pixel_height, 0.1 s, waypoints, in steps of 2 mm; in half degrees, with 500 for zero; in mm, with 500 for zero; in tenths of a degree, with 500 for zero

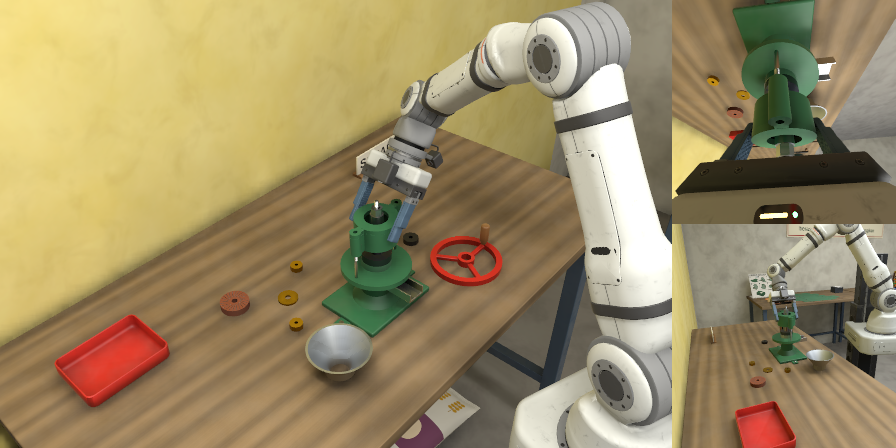R 45 709 933, -40 81 -42, 71 0 -70, 80. Base. Camera 1709, -2 60 80, 100 3 0

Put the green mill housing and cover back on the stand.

R375223501500500500490 B501500500
